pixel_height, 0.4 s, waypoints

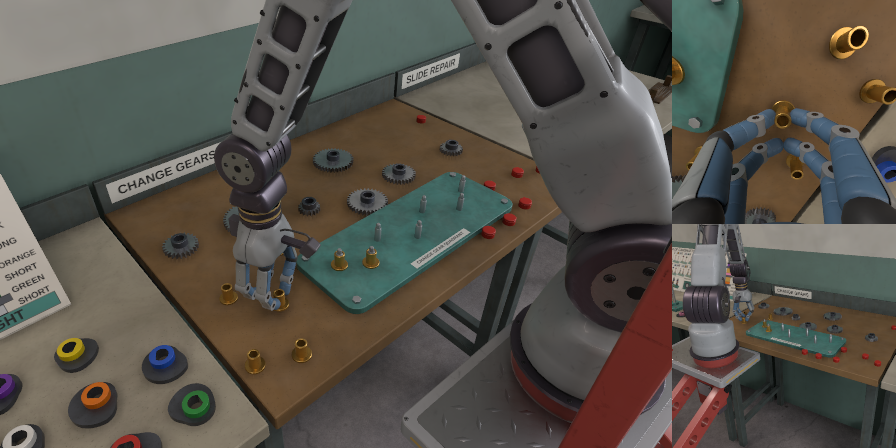R -107 576 552, -1 100 0, -41 0 -91, 13, tips 18 -15 147, 18 14 146, -18 7 144, -18 -8 144. Base. Camera 608, 0 62 78, 100 0 0

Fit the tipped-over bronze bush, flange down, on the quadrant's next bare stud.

R296253075500514500487t500506498i500490497m500499499r500501500 B500500500
